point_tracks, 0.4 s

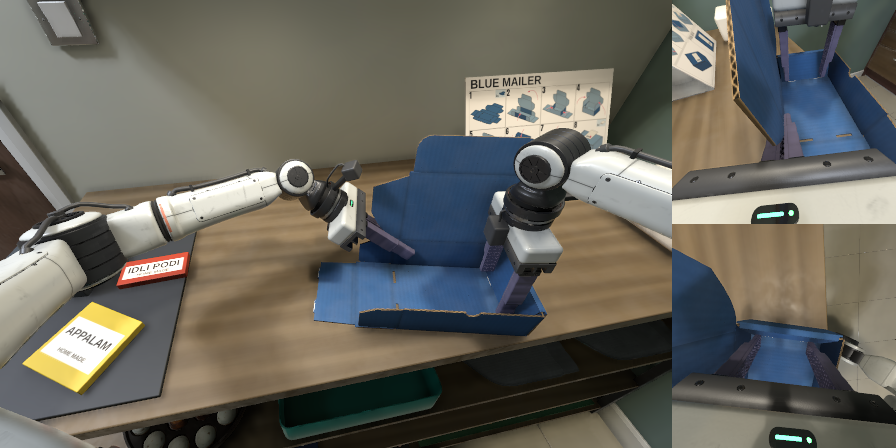R 287 112 537, 10 74 67, -7 68 -73, 84. L 137 51 588, 82 48 32, -8 64 -77, 3. Base. Head 20 42. Camera 474, 0 -74 -67
0: (515.3, 238.3, 0.456)
1: (486.4, 262.9, 0.575)
2: (505.2, 311.3, 0.498)
10: (356.5, 219.3, 0.550)
11: (405.6, 253.1, 0.579)
12: (404.4, 245.0, 0.597)
base: (0.000, 0.000, 0.000)
head: (0.351, 0.732)

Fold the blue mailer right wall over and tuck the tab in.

0: (523.7, 246.7, 0.466)
1: (497.1, 269.1, 0.585)
2: (515.9, 319.3, 0.505)
10: (348.4, 217.0, 0.554)
11: (397.3, 250.8, 0.584)
12: (396.6, 243.6, 0.600)
